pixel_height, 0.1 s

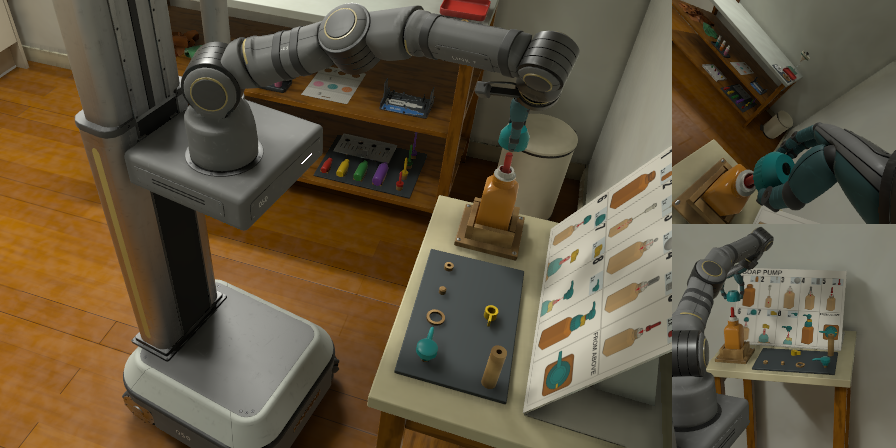R 313 582 863, 0 100 0, 31 0 95, 41, tips 13 8 104, 20 62 105, 6 62 105. Base. Camera 812, 2 68 74, 100 -3 0

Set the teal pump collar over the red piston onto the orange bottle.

R511146198500500500485t501514498i499493499m500493498 B500500500
